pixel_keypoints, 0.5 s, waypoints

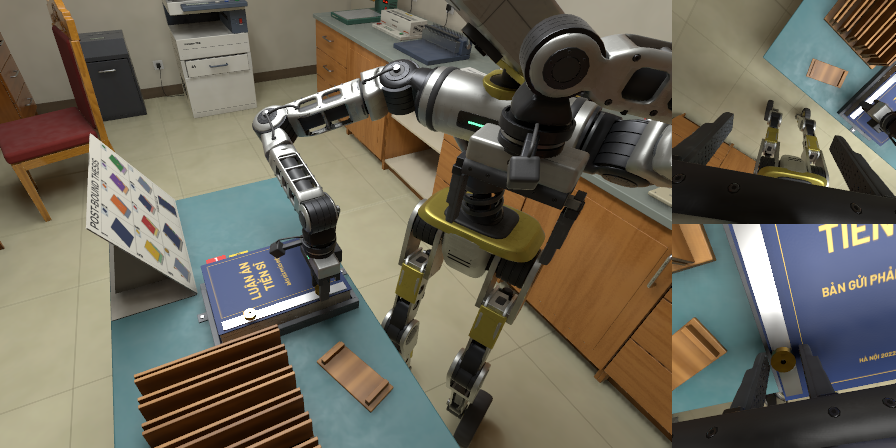R -35 142 884, -1 77 64, -40 -59 70, 35. L 201 9 495, -1 77 64, -77 -41 48, 110. Base. Camera 755, 1 -77 -64

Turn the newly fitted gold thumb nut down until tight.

R482535500496594522471594478 L690380500 B500500500
